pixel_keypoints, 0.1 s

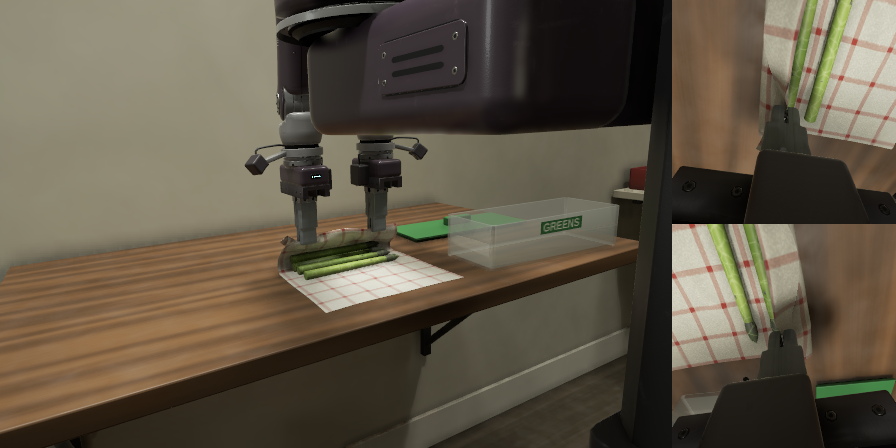R 76 0 845, 3 97 23, -48 -18 86, 2. L -50 22 773, 4 97 22, 48 18 -86, 2. Base. Camera 250, -4 -98 -22

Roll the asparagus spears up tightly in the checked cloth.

R547407469553507466544503473 L474417466481527463474522470 B500500500
